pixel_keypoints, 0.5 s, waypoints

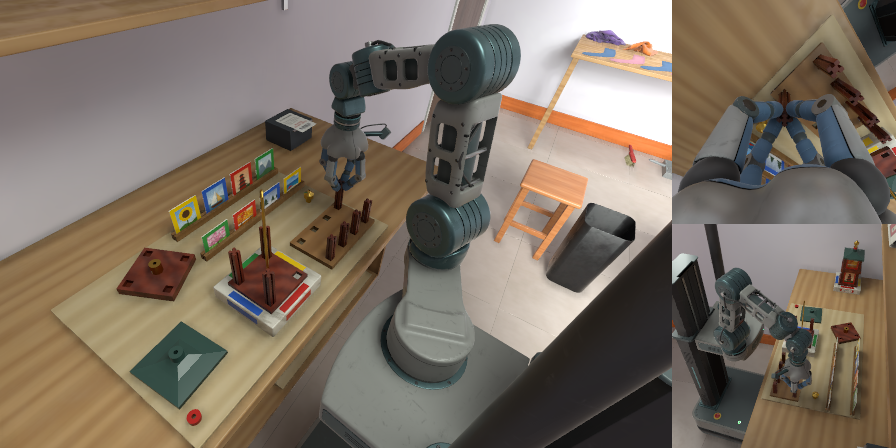R 11 -109 916, -8 72 68, -55 54 -64, 13, tips 0 -15 158, 18 0 157, 0 17 158, -16 0 158. Base. Camera 655, 8 -72 -68

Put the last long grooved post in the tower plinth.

R508374500506433496501438505t500521488i472500482m500470481r529500482 B500500500
